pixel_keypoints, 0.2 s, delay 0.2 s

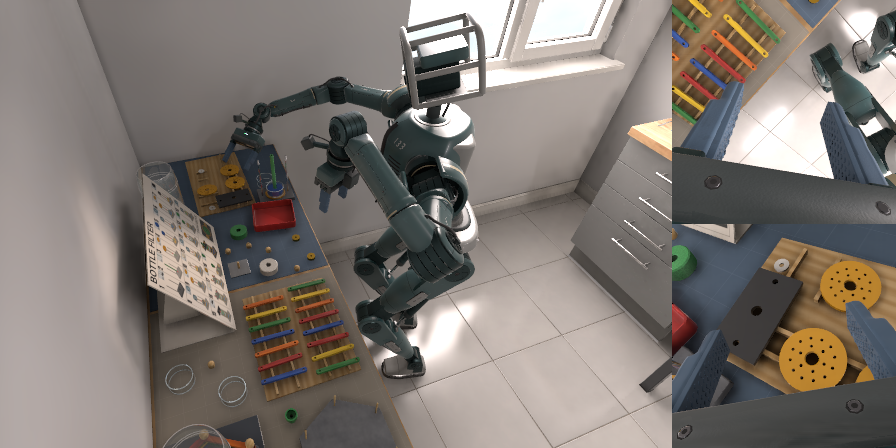R -360 -221 1492, -42 90 -14, -87 -35 35, 88. L -6 -58 986, -14 64 76, 64 -52 56, 59. Base. Camera 979, 2 -72 -69

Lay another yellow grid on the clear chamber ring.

R412378519 L504406500506451498487474502 B500500500
